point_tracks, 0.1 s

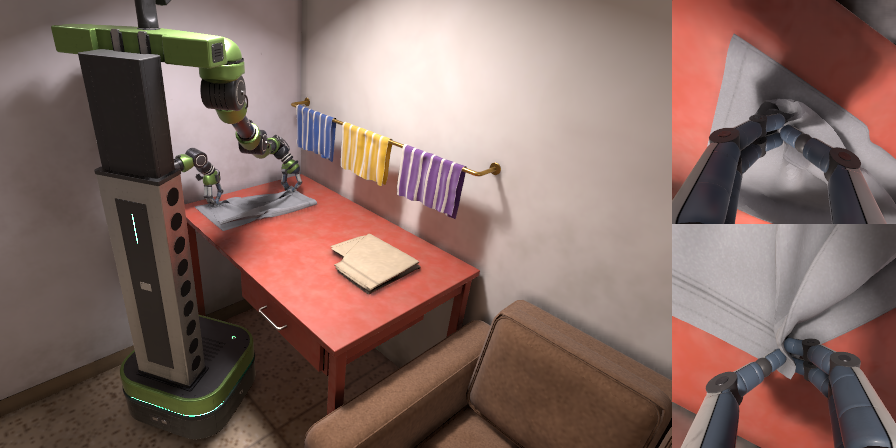R -216 -169 2284, 3 92 39, -97 -7 24, 0, tips 0 -6 141, 12 8 144, -12 9 145. L -554 -101 2127, 7 93 36, 47 -35 81, 0, tips 0 5 141, 12 -8 145, -12 -7 145. Base. Camera 1747, 4 -88 -47
0: (289.6, 165.3, 2.237)
1: (293.2, 188.9, 2.281)
2: (289.4, 188.7, 2.286)
3: (0.000, -0.006, 0.141)
4: (0.012, 0.008, 0.144)
5: (-0.012, 0.009, 0.145)
10: (210.4, 175.8, 2.085)
11: (216.2, 200.3, 2.135)
12: (213.2, 201.7, 2.119)
13: (0.000, 0.005, 0.141)
14: (0.012, -0.008, 0.145)
15: (-0.012, -0.007, 0.145)
base: (0.000, 0.000, 0.000)

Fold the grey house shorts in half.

3: (0.000, 0.009, 0.133)
4: (0.012, -0.005, 0.138)
5: (-0.012, -0.005, 0.138)
10: (209.9, 175.7, 2.081)
11: (218.8, 198.9, 2.149)
12: (209.5, 203.1, 2.099)
13: (0.000, 0.033, 0.146)
14: (0.012, -0.032, 0.147)
15: (-0.012, -0.033, 0.147)
